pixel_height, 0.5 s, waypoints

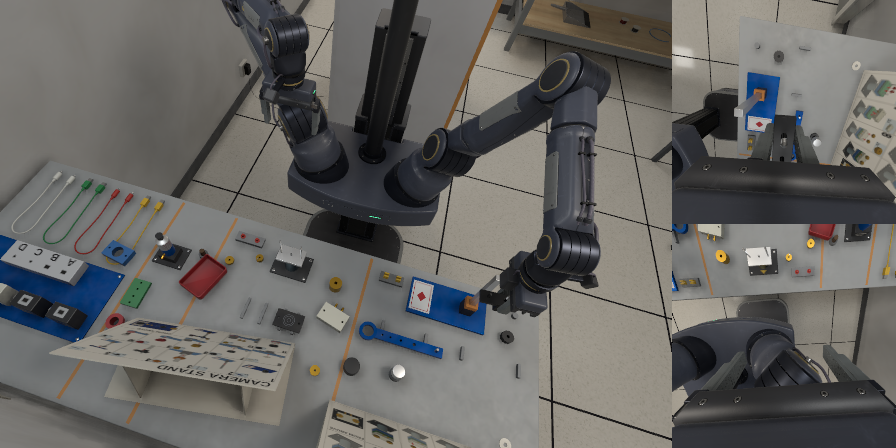R -64 648 691, 0 100 0, -97 0 26, 110. L 408 727 278, 0 100 0, -23 0 -97, 28. Base. Camera 1002, 6 85 53, 100 -7 0

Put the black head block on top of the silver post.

R290122354501500500500 L511287299500507500495
